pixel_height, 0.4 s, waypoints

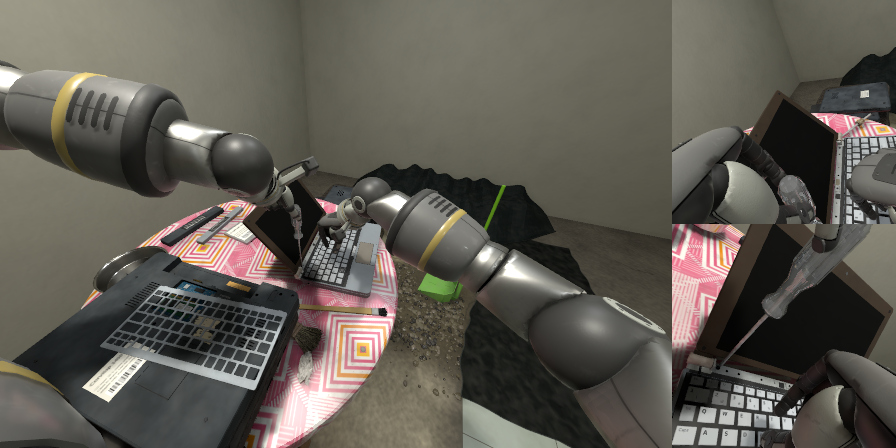R -13 386 404, 0 100 0, -70 0 71, 7, tips 13 25 105, 13 53 106, 6 37 62, -8 34 55, -18 33 50. L -90 270 382, 28 94 16, 38 5 -92, 7, tips 19 -25 104, 13 -50 105, 5 -38 52, -9 -36 47, -18 -35 43. Camera 461, 0 61 79, 100 0 0

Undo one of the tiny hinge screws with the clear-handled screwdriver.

R330246075500500500499t500501500i500500500m500500500l500500500 L292210197500500500493t498483495i502515494m500500500r500501500l501501501
